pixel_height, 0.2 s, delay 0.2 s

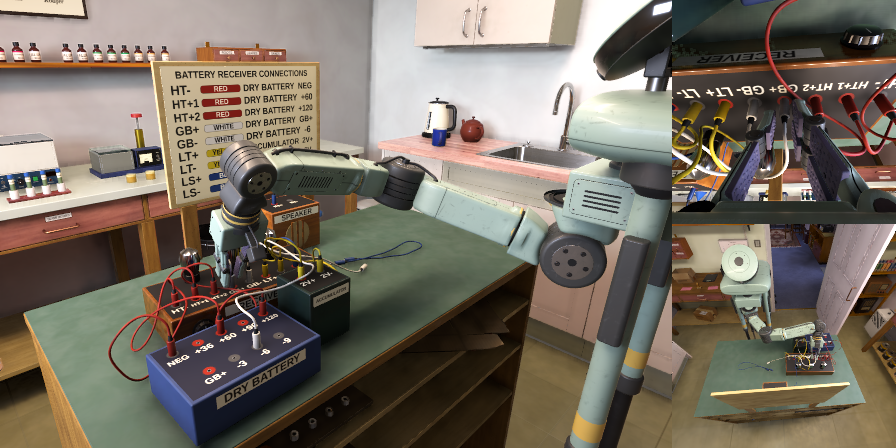R -198 376 757, -26 89 37, -82 0 -58, 19. Base. Camera 482, 0 35 94, 100 -1 0

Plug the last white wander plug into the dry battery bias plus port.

R231267115500500500506 B500500500
